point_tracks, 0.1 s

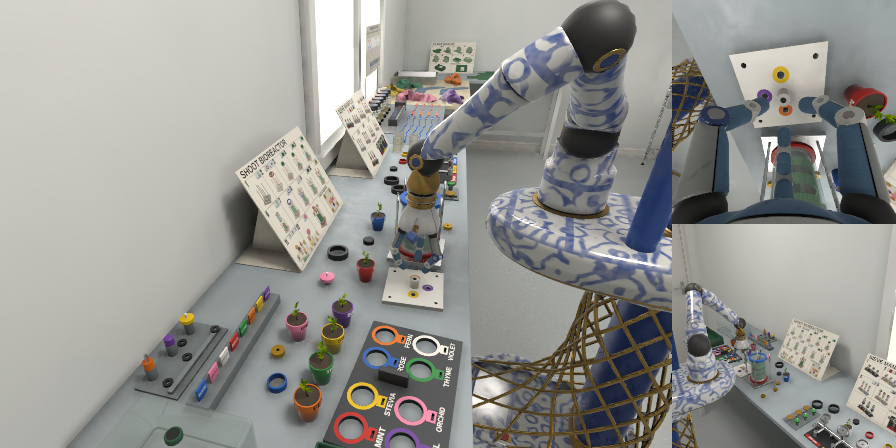R 184 88 915, 2 88 48, -63 -36 69, 40, tips 0 -28 147, 24 14 147, -24 14 146. Base. Camera 602, -2 -88 -48
0: (419.0, 214.9, 0.858)
1: (425.0, 266.7, 0.894)
2: (405.0, 255.7, 0.935)
3: (0.000, -0.028, 0.147)
4: (0.024, 0.014, 0.147)
5: (-0.024, 0.014, 0.146)
base: (0.000, 0.000, 0.000)

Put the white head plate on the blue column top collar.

0: (418.6, 223.3, 0.870)
1: (424.5, 274.4, 0.906)
2: (404.6, 263.2, 0.948)
5: (-0.025, 0.014, 0.146)
